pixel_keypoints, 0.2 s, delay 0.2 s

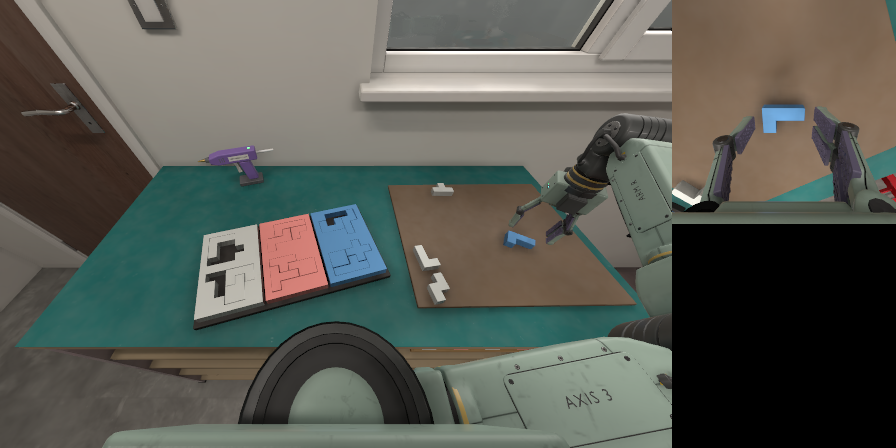R 502 10 571, -1 64 77, 85 41 -33, 73. Base. Head 0 50. Camera 516, 0 -64 -77

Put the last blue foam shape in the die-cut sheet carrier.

R727457517671497515713519515 E501500
